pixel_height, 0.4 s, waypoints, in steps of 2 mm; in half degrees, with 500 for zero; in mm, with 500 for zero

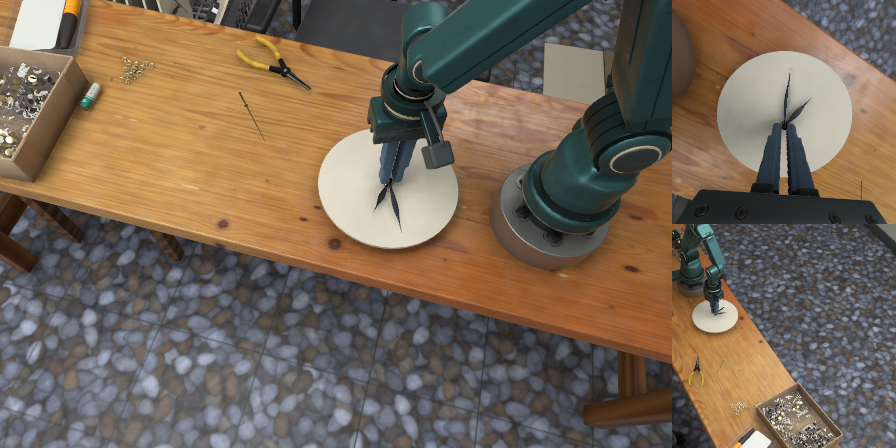R 96 528 350, 0 100 0, -98 0 -18, 7. Camera 1293, 3 89 46, 100 -4 0

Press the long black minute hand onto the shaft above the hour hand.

R390172385476500495502
